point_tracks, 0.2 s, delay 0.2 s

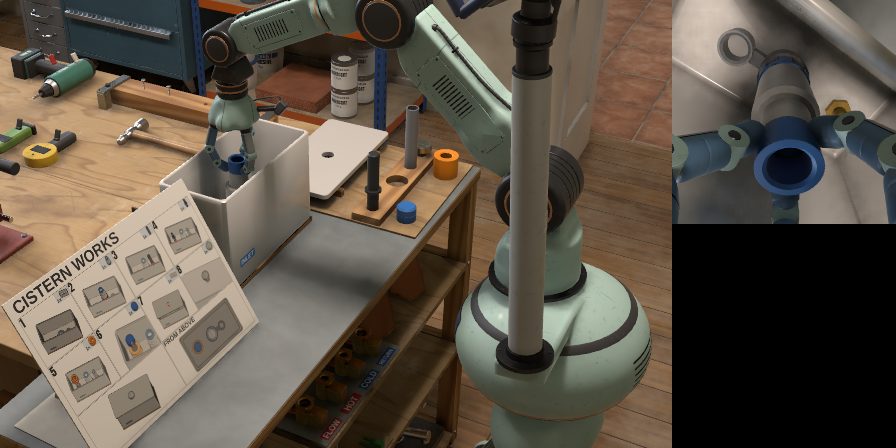R -190 -116 1942, 1 84 54, -41 50 -77, 28, tips 0 -20 145, 21 12 146, -18 12 145. Base. Camera 1162, -1 -84 -55
0: (232.4, 106.9, 1.878)
1: (242.6, 157.4, 1.961)
2: (230.6, 168.6, 1.924)
3: (0.000, -0.020, 0.145)
4: (0.021, 0.012, 0.146)
5: (-0.018, 0.012, 0.145)
base: (0.000, 0.000, 0.000)

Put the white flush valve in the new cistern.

0: (232.9, 111.6, 1.882)
1: (242.8, 162.0, 1.965)
2: (231.4, 172.8, 1.929)
3: (0.001, 0.013, 0.124)
4: (-0.022, -0.013, 0.105)
5: (0.023, -0.010, 0.108)
